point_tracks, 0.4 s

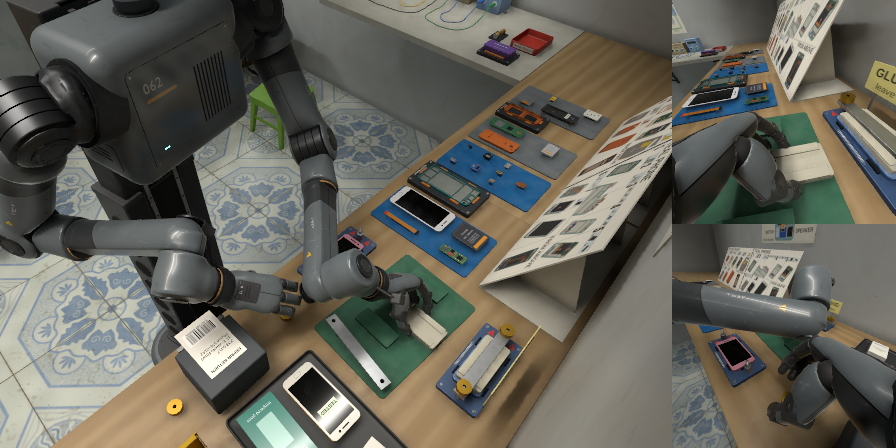R -119 127 871, 10 21 97, 97 18 -14, 43, tips 17 17 123, 26 77 124, 6 77 124, -15 77 121. L 161 191 906, 33 84 43, -60 54 -59, 29, tips 17 -14 123, 26 -76 125, 6 -44 66, -13 -41 58. Base. Camera 819, 2 -66 -75
0: (256.8, 283.7, 0.754)
1: (258.4, 285.1, 0.876)
2: (289.3, 291.7, 0.867)
3: (0.017, 0.017, 0.123)
4: (0.026, 0.077, 0.124)
5: (0.006, 0.077, 0.124)
6: (-0.015, 0.077, 0.121)
10: (398.5, 270.7, 0.854)
11: (408.4, 325.8, 0.891)
12: (420.5, 309.6, 0.920)
13: (0.017, -0.014, 0.123)
14: (0.026, -0.076, 0.125)
15: (0.006, -0.044, 0.066)
16: (-0.013, -0.041, 0.058)
base: (0.000, 0.000, 0.000)

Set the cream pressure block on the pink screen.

0: (257.1, 283.7, 0.754)
1: (258.5, 285.1, 0.876)
2: (289.6, 291.8, 0.867)
5: (0.006, 0.078, 0.124)
6: (-0.016, 0.077, 0.121)
10: (399.6, 263.8, 0.840)
11: (411.1, 317.4, 0.883)
12: (419.9, 306.1, 0.902)
13: (0.019, -0.036, 0.119)
14: (0.025, -0.055, 0.120)
15: (0.006, -0.045, 0.063)
